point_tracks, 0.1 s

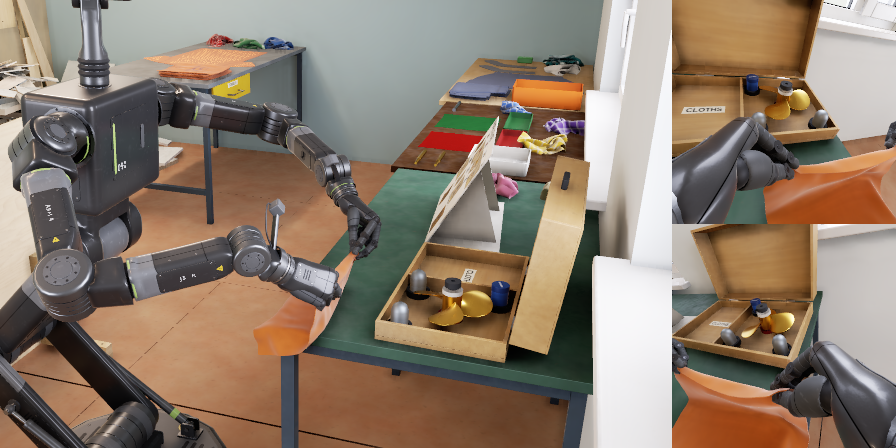R -22 131 1472, 14 42 90, 96 16 -23, 0, tips 16 42 125, 24 52 126, 7 49 126, -10 42 56, -22 41 51. L 43 59 1664, -24 89 -38, -96 -16 24, 0, tips 14 -43 125, 26 -49 125, 4 -53 126, -10 -43 56, -22 -42 51. Base. Camera 1556, 2 -93 -36
0: (313.5, 268.1, 1.364)
1: (319.0, 289.5, 1.474)
2: (328.8, 291.4, 1.469)
3: (0.016, 0.042, 0.125)
4: (0.024, 0.052, 0.126)
5: (0.007, 0.049, 0.126)
6: (-0.010, 0.042, 0.056)
7: (-0.022, 0.041, 0.051)
10: (366.8, 201.7, 1.709)
11: (350.1, 249.0, 1.666)
12: (358.8, 250.6, 1.662)
13: (0.014, -0.043, 0.125)
14: (0.026, -0.049, 0.125)
15: (0.004, -0.053, 0.126)
16: (-0.010, -0.043, 0.056)
17: (-0.022, -0.042, 0.051)
base: (0.000, 0.000, 0.000)

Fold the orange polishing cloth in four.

0: (327.0, 268.5, 1.357)
1: (327.5, 288.5, 1.468)
2: (337.3, 291.2, 1.464)
3: (0.017, 0.064, 0.116)
4: (0.020, 0.039, 0.121)
5: (0.005, 0.039, 0.120)
6: (-0.011, 0.043, 0.056)
7: (-0.021, 0.041, 0.052)
10: (377.8, 201.6, 1.702)
11: (357.7, 248.0, 1.661)
12: (366.4, 250.3, 1.657)
13: (0.017, -0.069, 0.115)
14: (0.021, -0.038, 0.121)
15: (0.005, -0.041, 0.120)
16: (-0.011, -0.043, 0.056)
17: (-0.021, -0.041, 0.051)
